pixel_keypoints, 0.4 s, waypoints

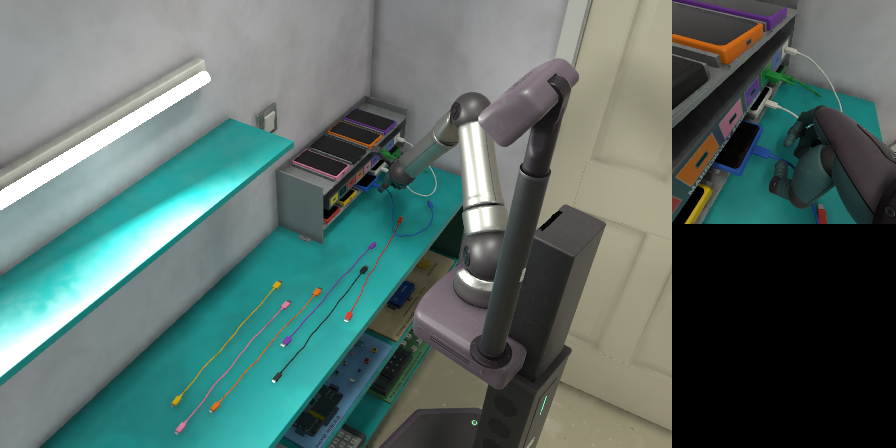R 154 -120 2148, -42 50 76, 53 -54 65, 9, tips 18 30 106, 18 65 108, 6 43 74, -10 40 67, -21 39 60. Base. Camera 2165, 1 -77 -64

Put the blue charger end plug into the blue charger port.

R562419508543451510546447507t500505500i500495500m500500500r500500500l500500500 B500500500
